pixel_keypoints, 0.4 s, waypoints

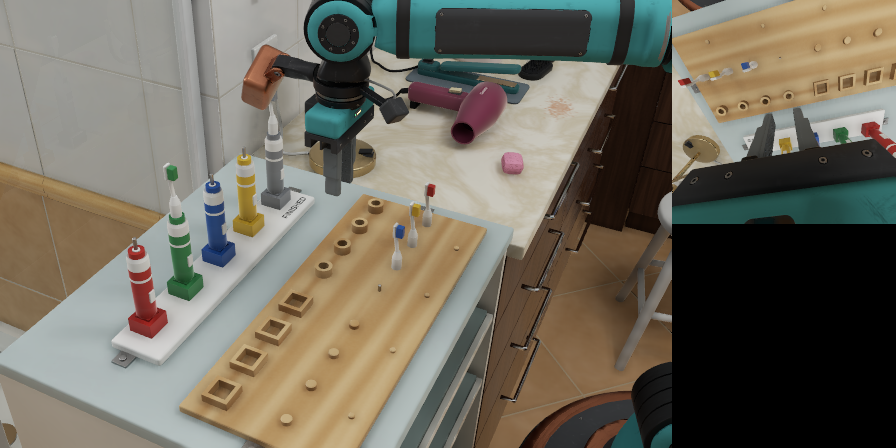R 5 -60 1074, -1 82 58, -45 51 -73, 27. Camera 735, 1 -82 -58

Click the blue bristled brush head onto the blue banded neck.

R568372550569470546556495548
